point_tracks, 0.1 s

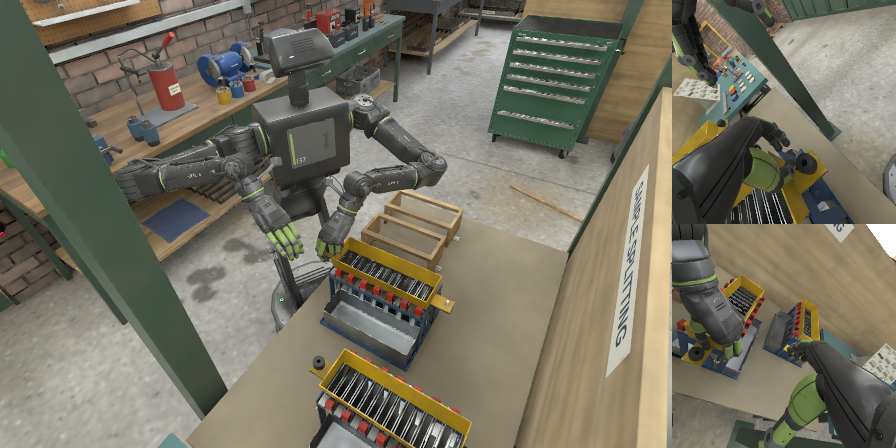R -144 44 991, 5 74 67, 72 43 -54, 96, tips 15 -22 117, 21 116 118, 4 117 119, -12 117 115, -28 114 95. L -12 82 1122, 5 75 67, 69 -51 52, 24, tips 20 -38 120, 24 -76 125, 6 -77 125, -10 -40 66, -22 -39 60. Base. Camera 1024, -5 -74 -67
0: (273.8, 204.5, 0.911)
1: (267.2, 229.9, 1.022)
2: (295.3, 249.8, 0.960)
3: (0.015, -0.022, 0.117)
4: (0.021, 0.116, 0.118)
5: (0.004, 0.117, 0.119)
6: (-0.012, 0.117, 0.115)
7: (-0.028, 0.114, 0.095)
10: (328.5, 220.5, 1.042)
11: (335.9, 246.4, 1.134)
12: (325.9, 254.2, 1.111)
13: (0.020, -0.038, 0.120)
14: (0.024, -0.076, 0.125)
15: (0.006, -0.077, 0.125)
16: (-0.010, -0.040, 0.066)
17: (-0.022, -0.039, 0.060)
base: (0.000, 0.000, 0.000)

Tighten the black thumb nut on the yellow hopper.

0: (274.0, 204.2, 0.911)
1: (267.3, 229.6, 1.022)
2: (295.4, 249.5, 0.960)
3: (0.016, -0.023, 0.117)
10: (327.7, 216.2, 1.039)
11: (335.9, 242.0, 1.131)
12: (324.4, 250.9, 1.106)
13: (0.018, -0.028, 0.122)
14: (0.024, -0.077, 0.125)
15: (0.006, -0.076, 0.125)
17: (-0.021, -0.039, 0.060)
